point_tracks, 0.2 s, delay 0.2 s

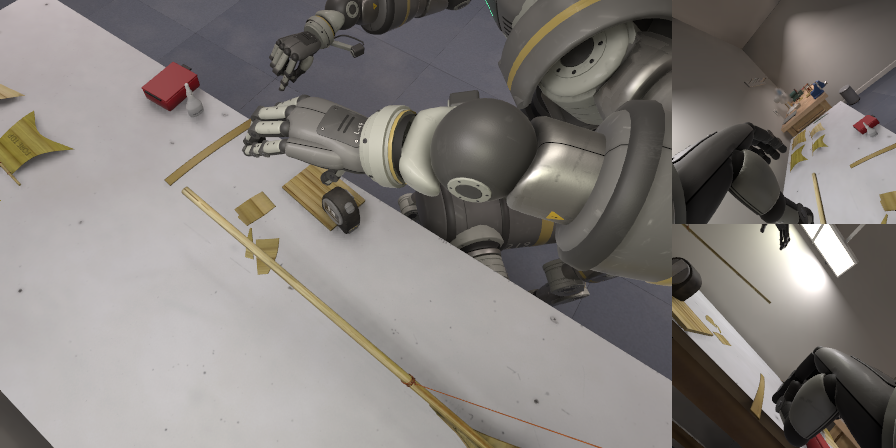R -107 -278 918, -51 76 40, -41 19 -89, 0, tips 18 37 67, 14 40 105, 5 37 62, -9 33 56, -19 33 50. L -40 -72 468, -42 26 87, 80 56 22, 66, tips 12 0 104, 18 -79 105, 4 -78 106, -11 -79 102, -23 -80 90. Camera 1466, 1 -49 -87
0: (310.9, 29.3, 0.870)
1: (284.2, 85.2, 0.927)
2: (279.0, 84.4, 0.909)
3: (0.018, 0.037, 0.067)
4: (0.014, 0.040, 0.105)
5: (0.005, 0.037, 0.062)
6: (-0.009, 0.033, 0.056)
7: (-0.019, 0.033, 0.050)
10: (348.3, 93.6, 0.364)
11: (329.9, 177.2, 0.477)
12: (261.5, 127.1, 0.459)
13: (0.012, 0.000, 0.104)
14: (0.018, -0.079, 0.105)
15: (0.004, -0.078, 0.106)
16: (-0.011, -0.079, 0.102)
17: (-0.023, -0.080, 0.090)

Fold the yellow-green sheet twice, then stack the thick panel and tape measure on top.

0: (319.7, 36.3, 0.897)
1: (286.8, 88.4, 0.936)
2: (281.9, 85.5, 0.918)
3: (0.017, 0.037, 0.067)
4: (0.015, 0.039, 0.104)
6: (-0.009, 0.034, 0.057)
10: (348.2, 93.6, 0.364)
11: (329.9, 177.3, 0.478)
12: (261.4, 127.1, 0.459)
